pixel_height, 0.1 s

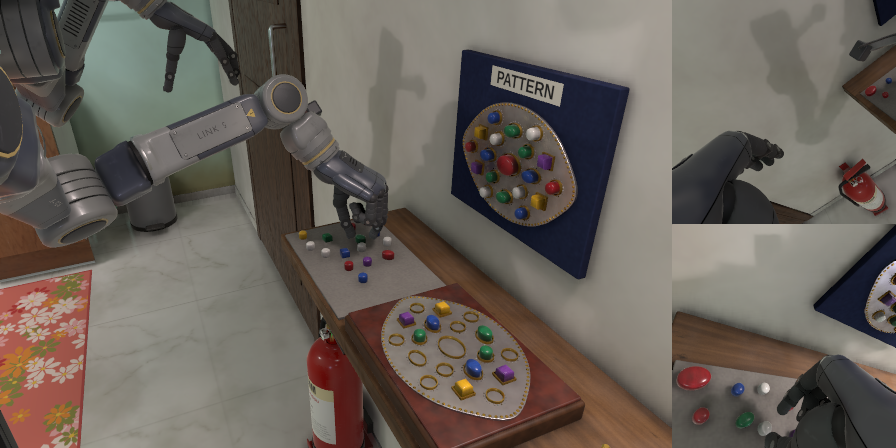R 27 386 702, 0 100 -1, 99 0 -13, 9, tips 15 30 125, 15 64 126, 7 43 74, -10 40 66, -21 39 59. L -250 192 925, 0 100 0, -93 0 -37, 96, tips 15 12 123, 21 -106 124, 4 -106 125, -13 -107 122, -28 -104 102. Base. Camera 424, -2 47 88, 100 4 0

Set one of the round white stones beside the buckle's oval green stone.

R361232033501502500499t500500500i500500500m500500500r500501499l500500500 L200081232 B500500500
